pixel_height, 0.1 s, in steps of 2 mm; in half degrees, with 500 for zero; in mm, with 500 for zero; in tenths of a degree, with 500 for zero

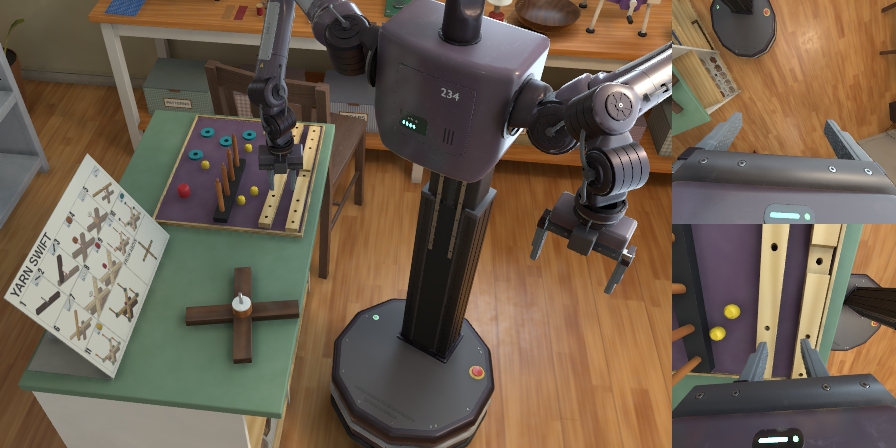R -126 1186 1276, 0 100 0, 100 0 5, 43. L 380 793 669, 0 100 0, 83 0 -56, 110. Base. Camera 2084, 1 72 69, 100 -1 0

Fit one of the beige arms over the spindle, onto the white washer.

R291176447500512500500 L572267646 B500500500
